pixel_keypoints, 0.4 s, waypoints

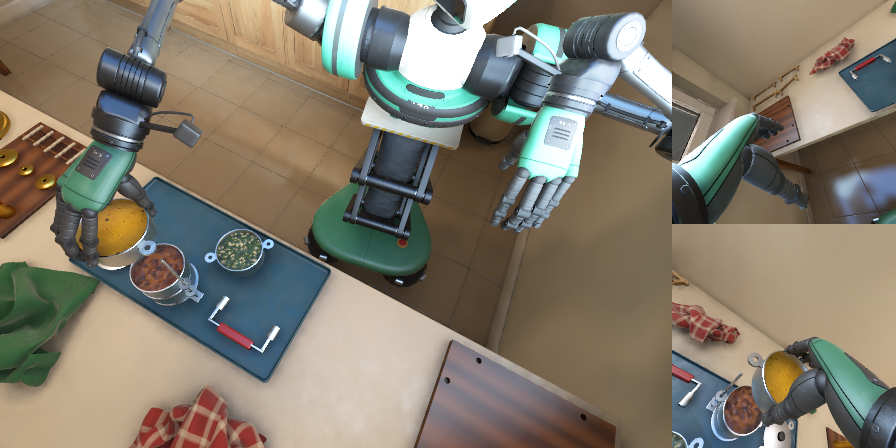R -325 11 500, -16 64 75, -45 63 -63, 95, tips 14 -6 125, 22 104 125, 4 104 125, -12 101 121, -28 100 105. L 266 -53 525, -8 49 87, 30 -82 48, 96, tips 15 12 123, 21 -106 124, 4 -106 125, -13 -107 122, -28 -104 102. Base. Camera 710, 7 -49 -87

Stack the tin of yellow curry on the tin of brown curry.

R259425514316483502261546525t501548499i497469504m500480500r500489502l500501500 L713369500 B500500500
